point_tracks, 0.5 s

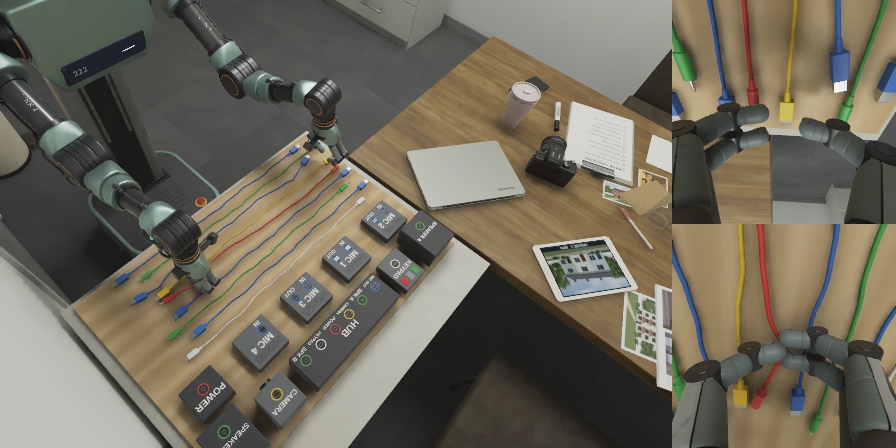R -329 142 1049, -7 53 84, 85 47 -23, 0, tips 0 -7 130, 12 5 131, -12 5 131. L -26 -198 1260, 3 46 89, -75 -58 32, 25, tips 0 22 129, 12 -20 131, -12 -21 131. Base. Camera 1006, 8 -53 -84
0: (188.4, 258.7, 0.948)
1: (195.8, 279.5, 1.051)
2: (202.3, 283.7, 1.047)
3: (0.000, -0.007, 0.130)
4: (0.012, 0.005, 0.131)
5: (-0.012, 0.005, 0.131)
10: (324.2, 127.6, 1.153)
11: (320.5, 150.6, 1.267)
12: (331.9, 158.8, 1.252)
13: (0.000, 0.022, 0.129)
14: (0.012, -0.020, 0.131)
15: (-0.012, -0.021, 0.131)
base: (0.000, 0.000, 0.000)

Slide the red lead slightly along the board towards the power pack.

0: (178.6, 268.0, 0.933)
1: (186.4, 288.6, 1.036)
2: (194.0, 291.8, 1.033)
3: (0.000, 0.000, 0.125)
4: (0.012, -0.001, 0.128)
5: (-0.012, -0.001, 0.128)
10: (324.2, 127.6, 1.153)
11: (320.5, 150.6, 1.267)
12: (331.9, 158.8, 1.253)
13: (0.000, 0.021, 0.129)
14: (0.012, -0.020, 0.130)
